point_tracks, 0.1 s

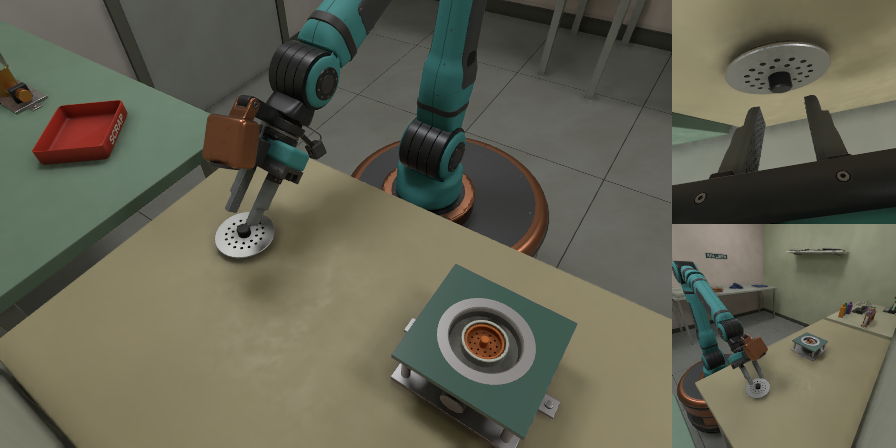R -142 -20 715, -43 89 13, 77 43 -47, 37. Camera 559, -7 -67 -74
0: (275.0, 138.3, 0.700)
1: (230.6, 202.1, 0.729)
2: (255.8, 217.8, 0.702)

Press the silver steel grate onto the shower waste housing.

0: (271.8, 148.4, 0.706)
1: (227.9, 211.3, 0.734)
2: (252.8, 227.2, 0.708)
